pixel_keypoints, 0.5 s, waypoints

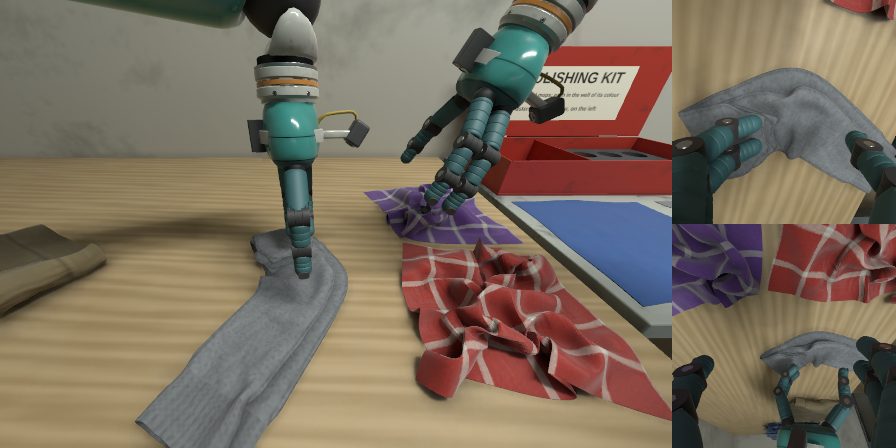R 110 -66 298, -48 74 47, 0 54 -84, 125, tips 0 -72 146, 12 71 146, -12 71 147. L -44 14 298, 2 92 40, 17 39 -91, 74, tips 0 64 146, 12 -27 147, -12 -27 146. Base. Head 0 33. Camera 1055, 0 -84 -54

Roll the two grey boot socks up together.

R663269500572395495608456508t500500499i500501500m500500500 L446363445460537566454494459t500470500i500500500m500500500
